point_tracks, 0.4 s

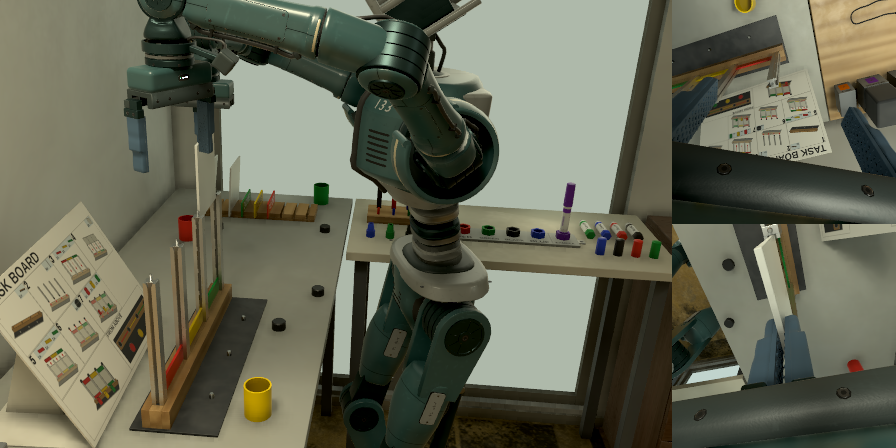R -257 -160 1365, -3 93 37, -100 -6 6, 4. L -222 -98 961, -4 93 37, -56 29 -78, 110. Base. Camera 763, 3 -93 -37
0: (201.4, 79.7, 1.320)
1: (209.9, 141.6, 1.364)
2: (197.7, 140.9, 1.365)
10: (169.1, 63.9, 0.916)
11: (137.1, 162.6, 0.910)
12: (206.8, 142.4, 1.011)
base: (0.000, 0.000, 0.000)

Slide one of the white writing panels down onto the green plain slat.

0: (202.6, 93.4, 1.329)
1: (209.9, 154.3, 1.373)
2: (199.9, 153.8, 1.375)
10: (169.3, 63.8, 0.916)
11: (137.2, 162.6, 0.910)
12: (206.9, 142.4, 1.011)
